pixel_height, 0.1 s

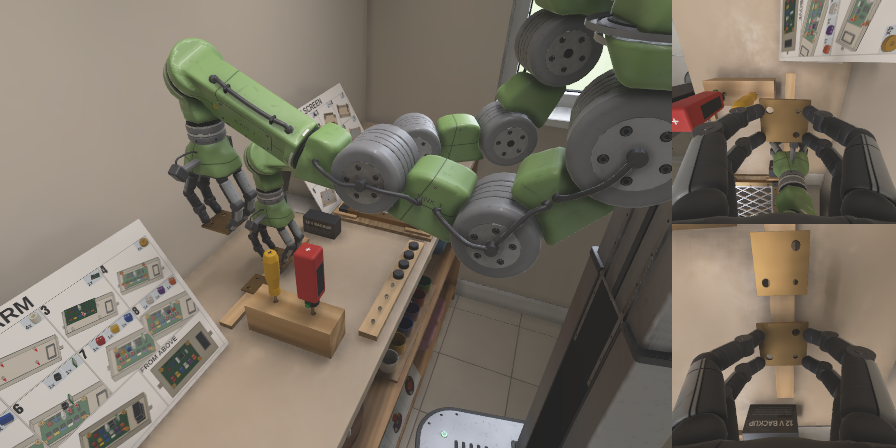R -158 626 809, 0 100 0, -90 0 43, 42, tips 18 -29 146, 18 29 146, -18 29 146, -18 -31 146. L -214 410 641, 0 100 0, -90 0 44, 42, tips 18 28 146, 18 -30 146, -18 -30 147, -18 31 147. Base. Camera 676, -2 56 83, 100 3 0

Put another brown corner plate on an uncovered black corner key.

R278241079500491500485t500513496i500478493m500478493r500524493 L235217265500484499485t500486496i500524492m500524492r500475492 B500500500
